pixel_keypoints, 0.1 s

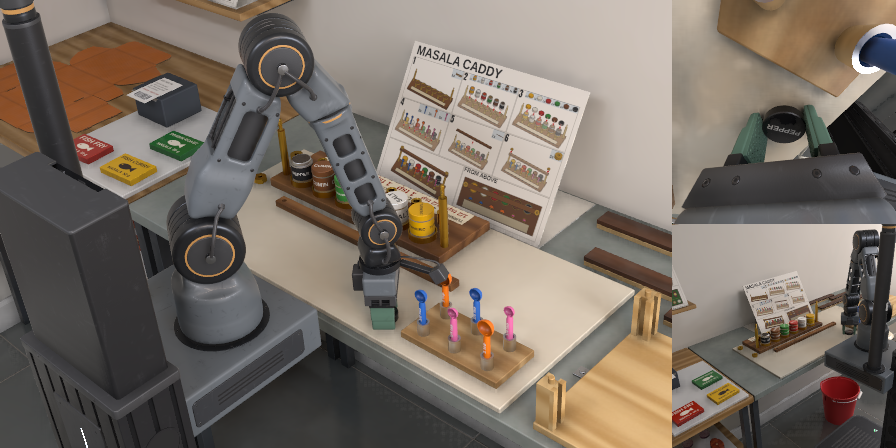R 84 151 1712, 10 83 55, -11 56 -82, 47. Base. Camera 1096, -9 -83 -55

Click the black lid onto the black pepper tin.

R542547500549616498547646502 B500500500
